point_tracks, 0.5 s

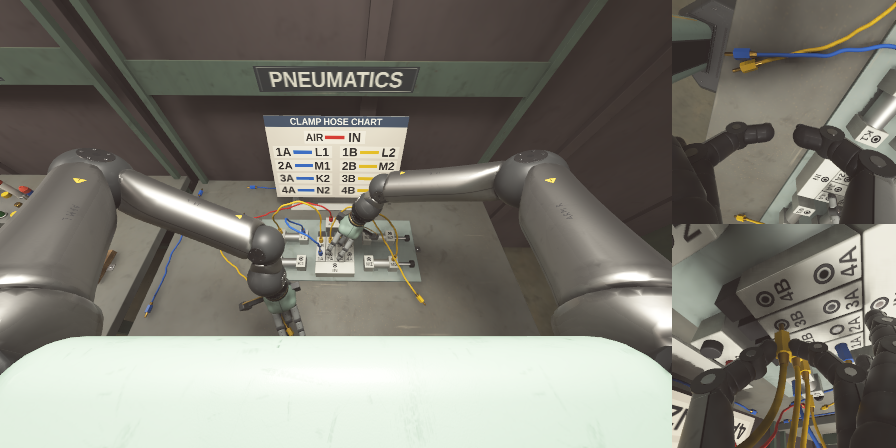R 18 48 831, -32 43 84, -35 78 -53, 7, tips 0 -14 143, 23 78 145, 0 11 145, -23 77 145. L -144 233 658, -1 53 85, -32 -81 50, 15, tips 0 17 129, 23 -102 129, 0 -16 130, -23 -98 133. Base. Head 0 57. Camera 817, 0 -54 -84
0: (352.4, 221.9, 0.730)
1: (341.2, 233.0, 0.838)
2: (338.7, 239.0, 0.824)
3: (0.000, -0.014, 0.143)
4: (0.023, 0.078, 0.145)
5: (0.000, 0.011, 0.145)
6: (-0.023, 0.077, 0.145)
10: (277.6, 291.1, 0.556)
11: (284.8, 296.4, 0.667)
12: (287.3, 308.2, 0.649)
13: (0.000, 0.017, 0.129)
14: (0.023, -0.102, 0.129)
15: (0.000, -0.016, 0.130)
16: (-0.023, -0.098, 0.133)
base: (0.000, 0.000, 0.000)
head: (0.000, 0.999)

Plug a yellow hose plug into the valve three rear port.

0: (352.3, 223.2, 0.736)
1: (340.8, 234.8, 0.842)
2: (339.0, 239.1, 0.832)
3: (0.000, 0.015, 0.126)
4: (0.023, 0.077, 0.145)
5: (0.000, -0.030, 0.114)
10: (277.6, 291.2, 0.556)
11: (284.8, 296.5, 0.667)
12: (287.3, 308.1, 0.649)
14: (0.023, -0.103, 0.130)
16: (-0.023, -0.102, 0.129)
